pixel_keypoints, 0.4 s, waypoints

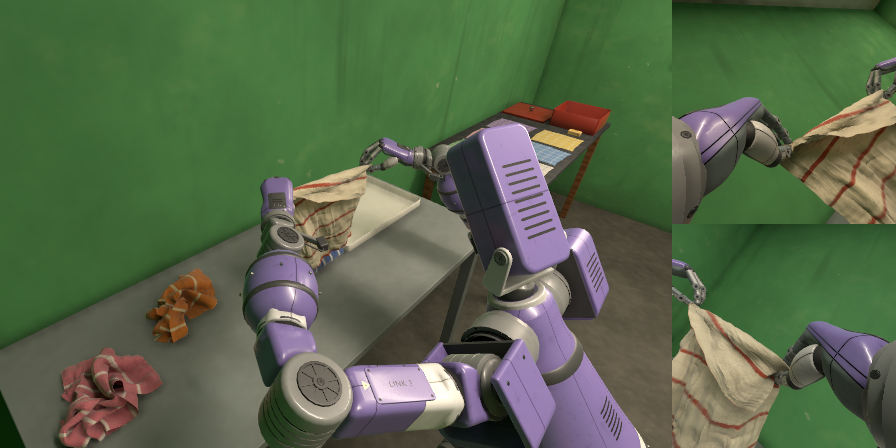R 78 -161 1121, -82 44 36, -56 -74 -37, 0, tips 14 37 125, 21 49 125, 4 48 126, -13 47 121. L -124 -58 903, -17 1 99, 6 100 0, 0, tips 15 -44 122, 22 -57 125, 4 -55 124, -12 -52 122. Base. Camera 1702, 5 -83 -56

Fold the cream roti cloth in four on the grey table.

R565374481527409484524400483t503522491i499489496m501494497r500500500 L445457499441471498441458498t502491496i499508497m500501499r500500500 B500500500
